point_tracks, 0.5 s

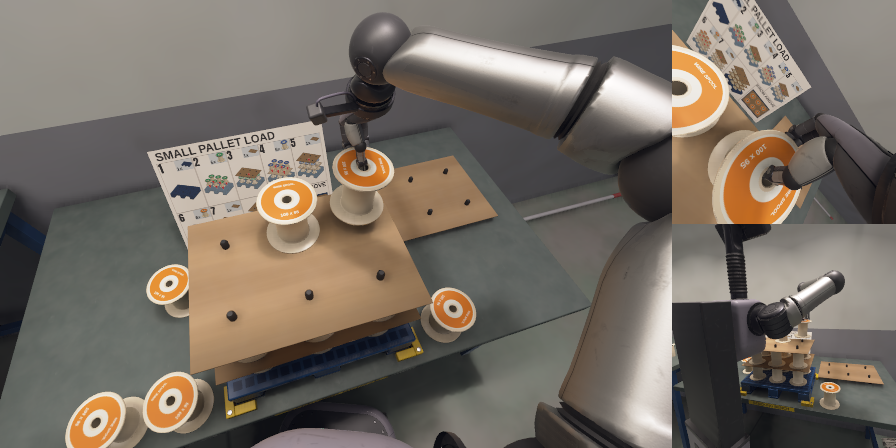R 35 -106 521, 13 79 60, -27 -56 79, 18, tips 13 14 105, 18 46 104, 4 44 105, -10 41 102. Base. Camera 756, 0 -57 -82
0: (347.8, 86.5, 0.449)
1: (359.1, 165.4, 0.506)
2: (352.0, 156.5, 0.536)
3: (0.013, 0.014, 0.105)
4: (0.018, 0.046, 0.104)
5: (0.004, 0.044, 0.105)
6: (-0.010, 0.041, 0.102)
base: (0.000, 0.000, 0.000)

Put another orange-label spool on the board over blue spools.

0: (345.1, 89.5, 0.454)
1: (355.0, 165.5, 0.517)
2: (350.7, 159.9, 0.536)
3: (0.012, 0.031, 0.102)
4: (0.017, 0.040, 0.103)
5: (0.004, 0.039, 0.102)
6: (-0.010, 0.040, 0.101)
